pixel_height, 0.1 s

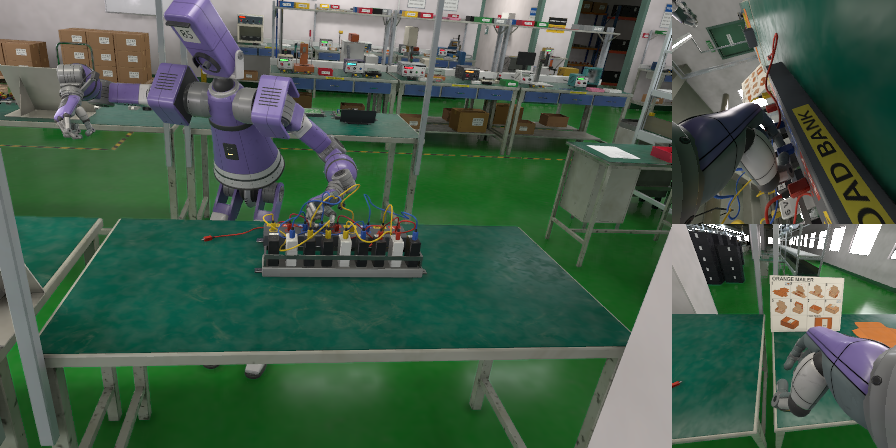R -730 428 1478, 47 87 -11, -26 1 -97, 9, tips 18 30 106, 18 64 108, 7 43 74, -10 40 66. L 2 632 1397, 19 37 -91, 98 0 21, 1, tips 18 -35 106, 18 -58 109, 7 -44 63, -10 -42 56. Base. Camera 692, 3 40 91, 100 -7 0

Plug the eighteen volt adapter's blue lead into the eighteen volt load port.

R084138264500500500499t500500500i500500500m500500500r500500499 L321227058500500500499t502482489i505519487m500500500r500501501 B500500500
